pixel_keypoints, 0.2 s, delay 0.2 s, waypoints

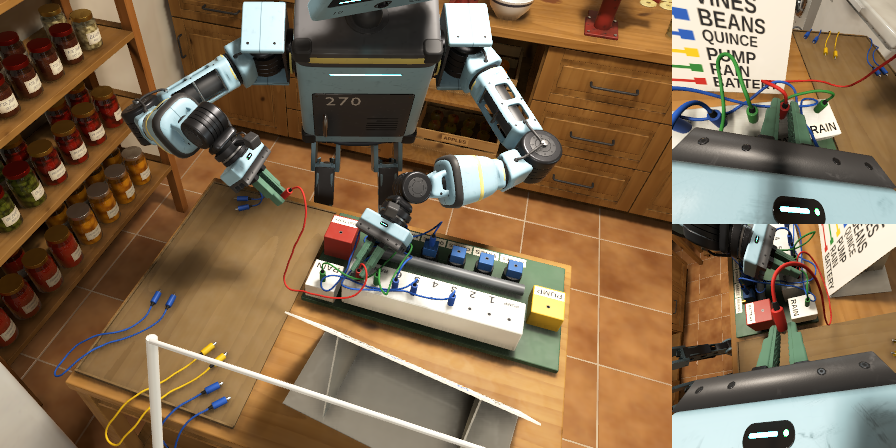R -119 -59 1143, 67 65 36, -32 69 -65, 12. L 52 97 1155, -54 84 -7, -78 -46 42, 12. Base. Camera 1023, 1 -68 -73

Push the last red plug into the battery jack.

R401399499445454496441464503 L553497499515560504531575500 B500500500
